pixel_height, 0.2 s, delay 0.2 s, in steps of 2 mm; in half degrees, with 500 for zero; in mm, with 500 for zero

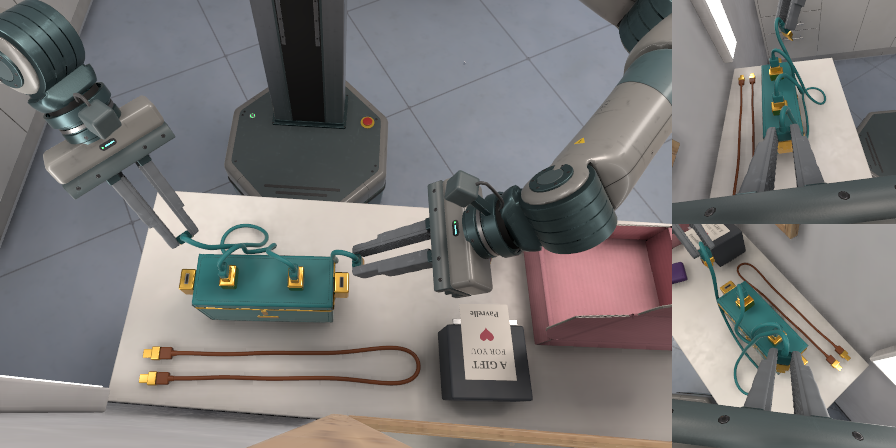R -212 565 222, 33 86 -40, -78 1 -62, 19. L 35 583 186, -72 69 2, 2 -1 100, 19. Camera 1594, 0 93 38, 100 1 0

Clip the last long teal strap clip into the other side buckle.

R164246512487463486481 L356260506500500510481
